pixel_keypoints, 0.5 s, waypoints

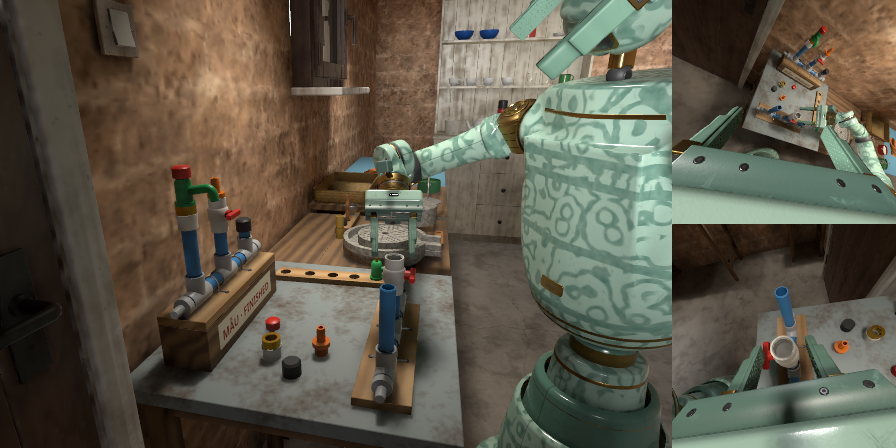R 108 48 777, -7 88 -48, -99 -2 11, 58. L 200 -180 409, -57 59 58, 12 -63 76, 110. Base. Camera 1242, -1 -95 -31

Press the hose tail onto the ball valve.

R534454550542532551504527569 L822096501 B500500500
